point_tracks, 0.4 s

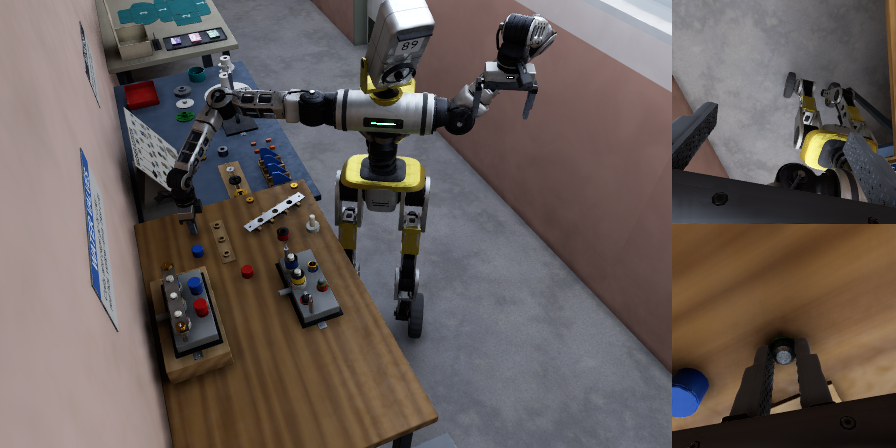R -474 15 1743, 2 72 70, -12 -69 71, 20. L 408 -278 1297, 3 72 70, -99 -8 11, 110. Base. Camera 2097, -3 -72 -70
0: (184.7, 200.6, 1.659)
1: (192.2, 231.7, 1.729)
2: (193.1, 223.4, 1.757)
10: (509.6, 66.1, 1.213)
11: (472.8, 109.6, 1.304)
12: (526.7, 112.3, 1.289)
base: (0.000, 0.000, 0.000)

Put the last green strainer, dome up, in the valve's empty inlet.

0: (185.3, 199.0, 1.651)
1: (192.9, 229.7, 1.722)
2: (193.6, 222.6, 1.747)
